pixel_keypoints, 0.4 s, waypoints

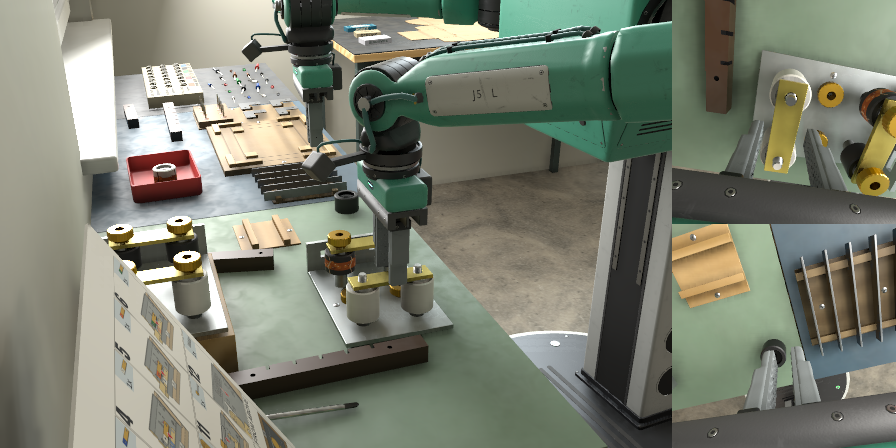R -34 -140 1215, 4 91 41, -18 -40 90, 15. L 65 49 901, 3 91 41, -27 -39 88, 40. Base. Camera 504, -3 -91 -42

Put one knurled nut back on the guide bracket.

R476258500480374500477364500 L529353501512488493550507510 B500500500
